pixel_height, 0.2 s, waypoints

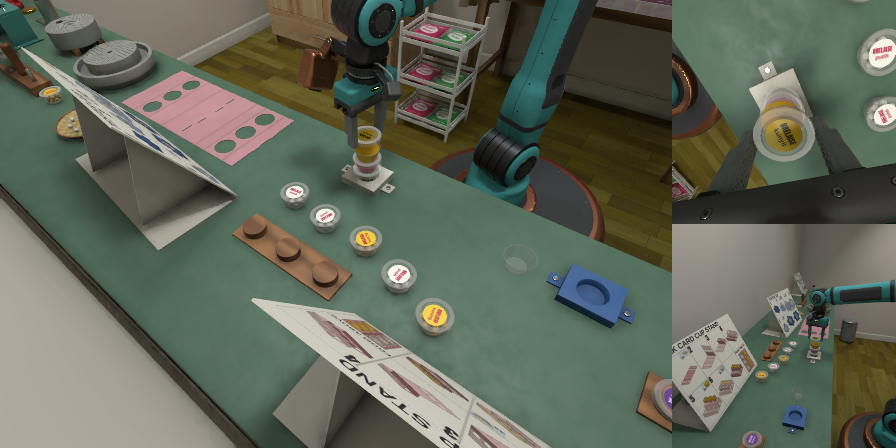R 30 462 626, 0 100 0, -77 0 -64, 58. Camera 585, -5 76 65, 100 6 0

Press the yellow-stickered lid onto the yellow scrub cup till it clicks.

R366138110500500500491
